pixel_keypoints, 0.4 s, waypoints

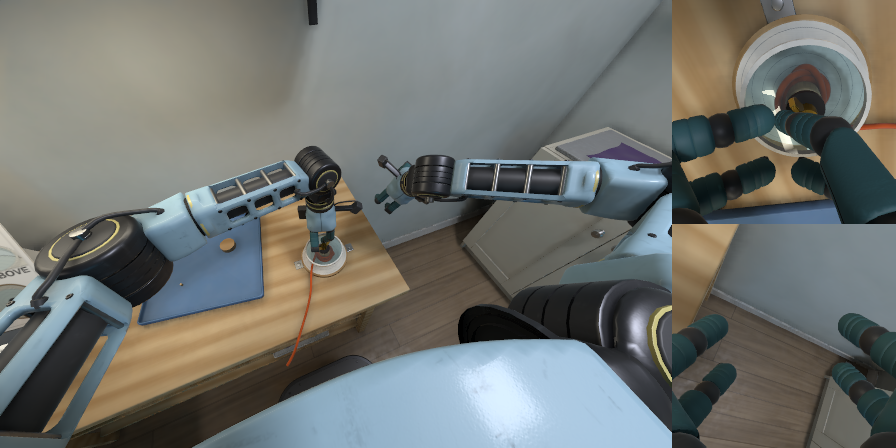R 156 -96 622, -8 -6 100, 64 -77 1, 66, tips 19 -41 126, 19 41 125, -19 41 125, -19 -41 126. L -33 36 580, 0 60 80, 8 80 -60, 0, tips 1 1 133, 19 -13 106, -19 -13 106, -19 12 105. Base. Camera 553, 0 -60 -80

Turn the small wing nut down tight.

R572439502544467501566428502t500500500i500501500m500500500r500500500 L492488471493536476492527477t500497499i500500499m500500500r500500500 B500500500
